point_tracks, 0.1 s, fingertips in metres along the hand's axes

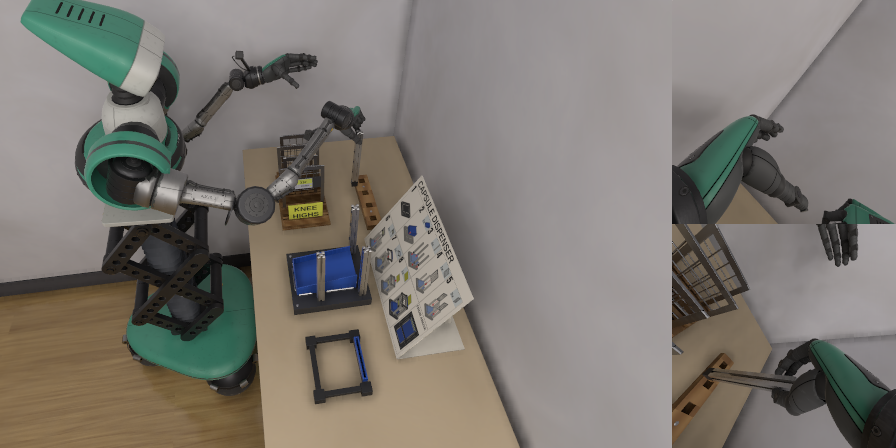R 67 -268 1496, 51 48 71, -18 -75 64, 15, tips 16 30 124, 24 61 125, 6 60 125, -10 41 56, -22 41 51. L -99 -482 1533, 89 38 -23, -44 82 -35, 96, tips 15 12 123, 21 -106 124, 4 -106 125, -13 -107 122, -28 -104 102. Base. Camera 1209, 3 -66 -75
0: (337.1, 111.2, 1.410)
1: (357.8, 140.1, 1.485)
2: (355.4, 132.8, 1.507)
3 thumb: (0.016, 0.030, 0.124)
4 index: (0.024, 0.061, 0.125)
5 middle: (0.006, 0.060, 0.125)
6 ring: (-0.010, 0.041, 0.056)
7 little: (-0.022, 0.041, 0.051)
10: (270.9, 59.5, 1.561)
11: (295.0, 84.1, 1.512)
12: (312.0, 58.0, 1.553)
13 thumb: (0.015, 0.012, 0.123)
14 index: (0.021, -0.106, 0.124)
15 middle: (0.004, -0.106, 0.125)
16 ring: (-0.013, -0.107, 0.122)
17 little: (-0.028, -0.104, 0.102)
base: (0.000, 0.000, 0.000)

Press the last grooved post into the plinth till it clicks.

0: (328.5, 121.9, 1.373)
1: (349.6, 149.3, 1.452)
2: (348.2, 145.0, 1.465)
3 thumb: (0.017, 0.042, 0.121)
4 index: (0.023, 0.055, 0.123)
5 middle: (0.006, 0.054, 0.123)
6 ring: (-0.010, 0.043, 0.056)
7 little: (-0.021, 0.041, 0.052)
10: (270.7, 59.5, 1.561)
11: (294.8, 84.1, 1.512)
12: (311.8, 58.0, 1.553)
